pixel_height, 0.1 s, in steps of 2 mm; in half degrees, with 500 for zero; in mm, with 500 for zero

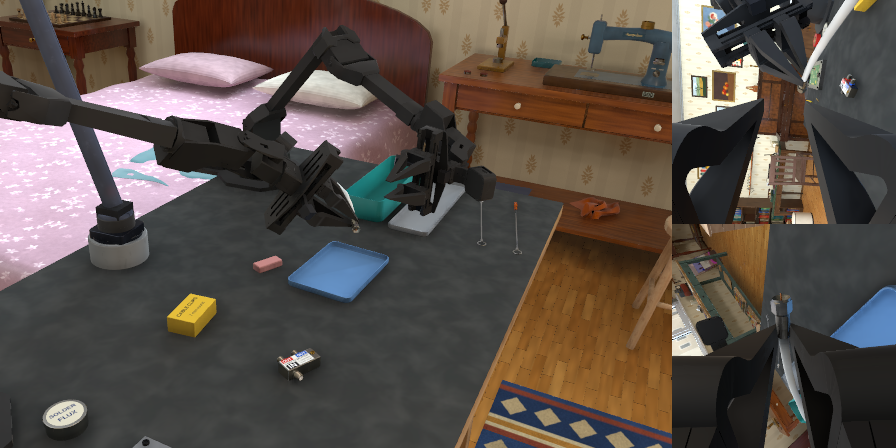R 38 412 879, 79 57 23, -59 81 3, 8. L 107 390 946, -65 5 -76, -2 100 7, 28. Camera 1373, 2 43 90, 100 -4 0

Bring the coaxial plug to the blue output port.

R346209480496495494492 L378202481498499501500
